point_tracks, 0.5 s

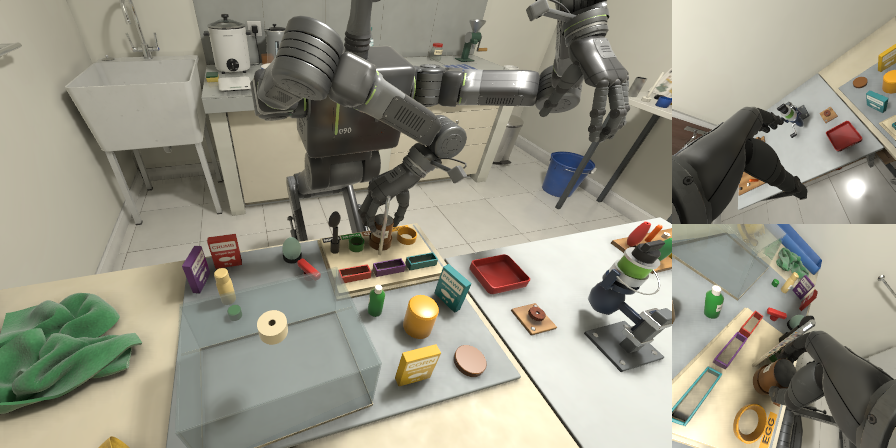R 107 -2 729, -5 77 63, -97 12 -23, 39, tips 16 19 124, 24 73 125, 6 73 125, -10 43 56, -22 42 51. L 439 -192 601, -3 77 64, -31 -61 73, 96, tips 15 12 123, 21 -106 124, 4 -106 125, -13 -107 122, -28 -104 102. Base. Camera 550, 2 -77 -64
0: (390.5, 176.8, 0.653)
1: (394.1, 220.7, 0.736)
2: (369.9, 223.9, 0.722)
3: (0.016, 0.019, 0.124)
4: (0.024, 0.073, 0.125)
5: (0.006, 0.073, 0.125)
6: (-0.010, 0.043, 0.056)
7: (-0.022, 0.042, 0.051)
10: (604.8, 49.8, 0.524)
11: (544.6, 110.1, 0.643)
12: (596.7, 133.7, 0.558)
13: (0.015, 0.012, 0.123)
14: (0.021, -0.106, 0.124)
15: (0.004, -0.106, 0.125)
16: (-0.013, -0.107, 0.122)
17: (-0.028, -0.104, 0.102)
base: (0.000, 0.000, 0.000)

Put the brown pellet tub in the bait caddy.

0: (389.6, 181.7, 0.662)
1: (390.4, 225.0, 0.743)
2: (372.3, 227.4, 0.733)
3: (0.017, 0.034, 0.121)
4: (0.023, 0.065, 0.124)
5: (0.006, 0.065, 0.123)
6: (-0.010, 0.042, 0.056)
7: (-0.021, 0.041, 0.051)
10: (604.5, 49.7, 0.524)
11: (544.4, 110.0, 0.643)
12: (596.5, 133.5, 0.558)
